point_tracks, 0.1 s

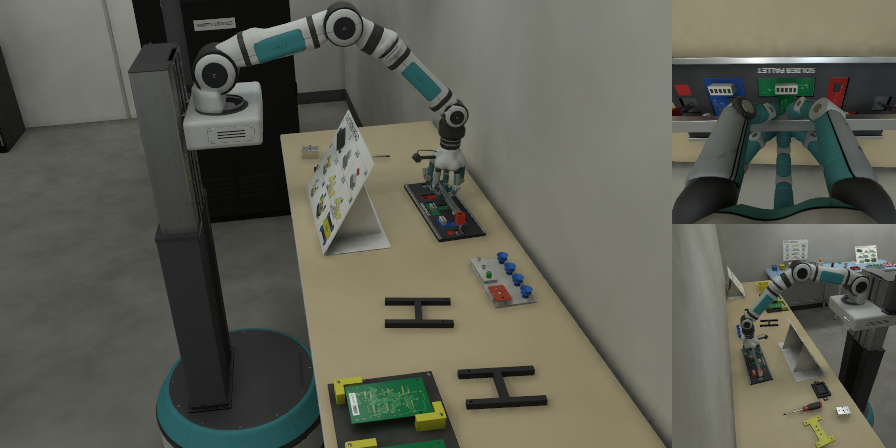R 328 -97 1974, -3 87 49, 69 -34 64, 16, tips 0 -21 146, 19 -7 146, 6 16 145, -6 8 140, -17 -1 145. Base. Camera 977, -5 -87 -50
0: (447.7, 154.5, 1.915)
1: (439.7, 192.9, 1.962)
2: (446.6, 189.2, 1.985)
3: (0.000, -0.021, 0.146)
4: (0.019, -0.007, 0.146)
5: (0.006, 0.016, 0.145)
6: (-0.006, 0.008, 0.140)
7: (-0.017, -0.001, 0.145)
base: (0.000, 0.000, 0.000)

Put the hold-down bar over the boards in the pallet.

0: (447.7, 155.5, 1.916)
1: (441.1, 193.0, 1.969)
2: (445.2, 190.8, 1.982)
3: (-0.001, -0.008, 0.140)
4: (0.007, 0.006, 0.137)
5: (0.012, 0.004, 0.141)
6: (-0.004, 0.003, 0.138)
7: (-0.006, -0.011, 0.140)
